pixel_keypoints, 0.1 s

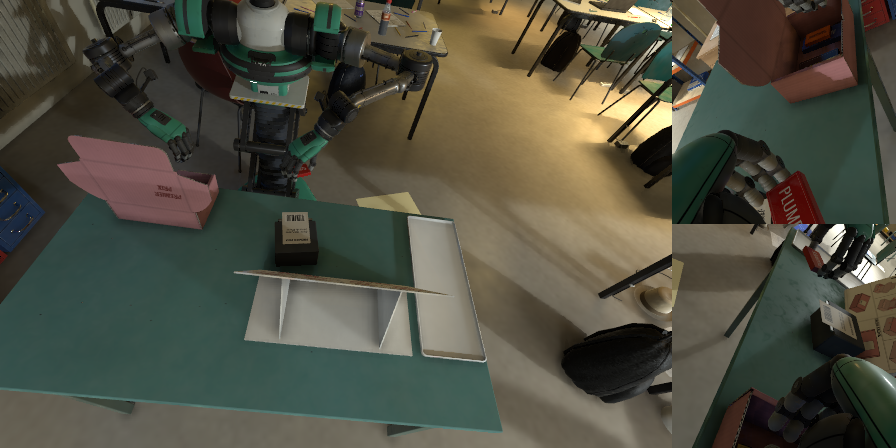R -449 -207 879, -13 62 78, 97 25 -4, 10, tips 15 34 125, 21 60 125, 4 59 125, -12 61 121, -28 62 109. L -106 -159 888, -13 61 78, 89 -28 36, 55, tips 15 -13 124, 21 -83 126, 4 -84 125, -13 -77 122, -27 -79 109. Base. Camera 1557, 13 -61 -78

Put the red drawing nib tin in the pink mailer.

R333337500343390500349393500t500500500i500500500m500500500r500500500l500501500 L465367500473415497454421503t501481497i499512499m500508499r500500500l500499500 B493450497
